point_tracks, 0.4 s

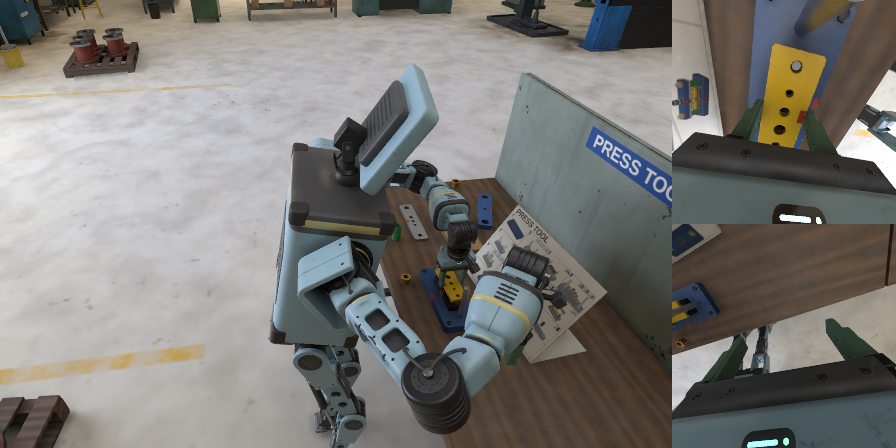R 365 250 953, 0 80 60, 6 60 -80, 110. L 380 191 1415, 0 80 60, -99 10 -12, 56. Base. Camera 1087, 0 -80 -60
0: (512.8, 298.4, 0.881)
1: (489.4, 313.3, 1.005)
2: (510.8, 360.9, 0.902)
10: (456.3, 253.6, 1.343)
11: (439.3, 282.4, 1.410)
12: (461.2, 279.8, 1.420)
base: (0.000, 0.000, 0.000)

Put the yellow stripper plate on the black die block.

0: (512.7, 298.4, 0.881)
1: (489.3, 313.3, 1.005)
2: (510.7, 360.9, 0.901)
10: (455.9, 255.6, 1.348)
11: (440.4, 284.0, 1.416)
12: (459.3, 281.8, 1.424)
